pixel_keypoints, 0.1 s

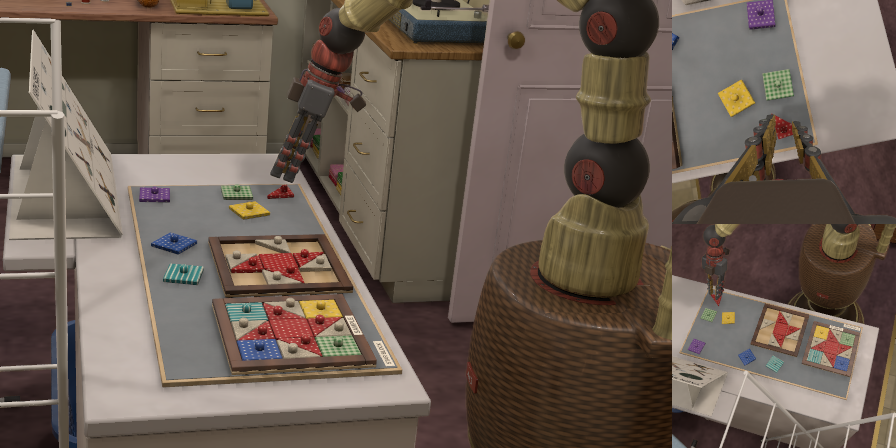R -96 -109 2106, -39 86 34, -7 -39 92, 26. Camera 795, 8 -92 -39

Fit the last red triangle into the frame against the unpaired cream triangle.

R472329501449420500448408500
